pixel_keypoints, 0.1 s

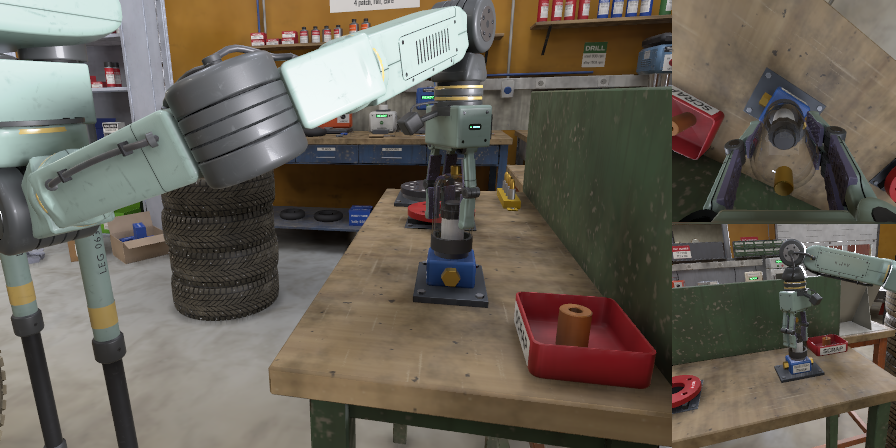R 168 -19 662, 2 97 26, -32 -24 92, 56. Camera 1157, -2 -96 -27

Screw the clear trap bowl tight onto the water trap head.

R619355501624490505605473498
